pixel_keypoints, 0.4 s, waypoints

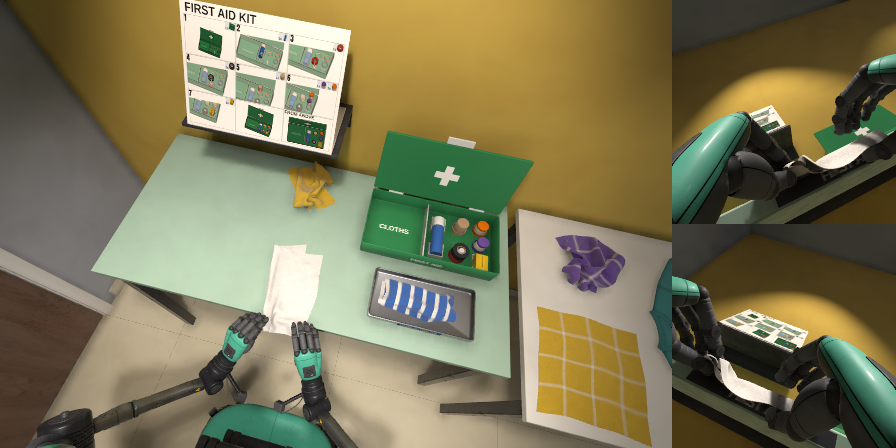R -115 310 980, -24 -76 61, 2 -63 -78, 31, tips 15 24 125, 21 69 126, 4 70 125, -12 70 122, -28 72 109. L -210 288 984, 62 -56 54, -16 58 80, 0, tips 13 -39 125, 17 -53 126, 4 -51 126, -12 -47 122, -28 -49 109. Base. Camera 1019, 5 -48 -87

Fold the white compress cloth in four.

R468719499461660496459652503t500501500i500500500m500500500r500500500l500500500 L394699492426654492426650492t505470487i503518492m501508496r500500500l500500500
